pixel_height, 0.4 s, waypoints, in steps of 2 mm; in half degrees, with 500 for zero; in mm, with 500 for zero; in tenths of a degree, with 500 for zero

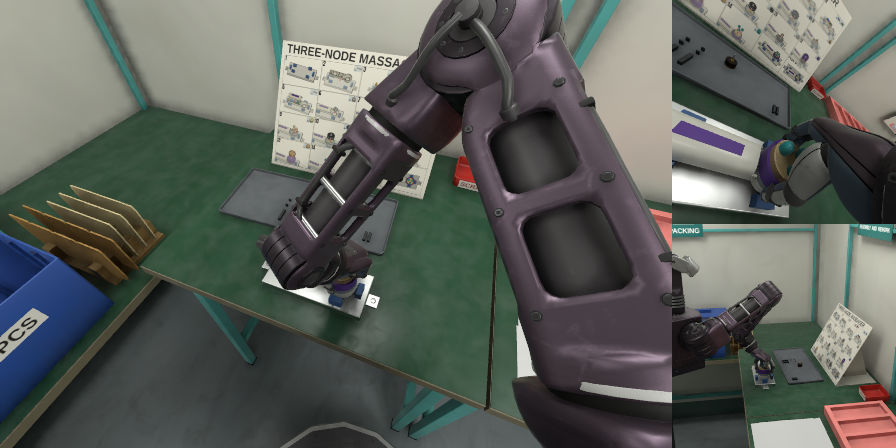R 12 462 274, 3 100 -3, 66 0 75, 47, tips 12 8 105, 20 67 105, 6 67 105, -9 36 47, -18 35 43. Base. Camera 1316, 0 76 65, 100 0 0

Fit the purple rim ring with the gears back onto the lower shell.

R342276425500500500485t502534492i498483497m499484496r500499500l500500500 B500500500
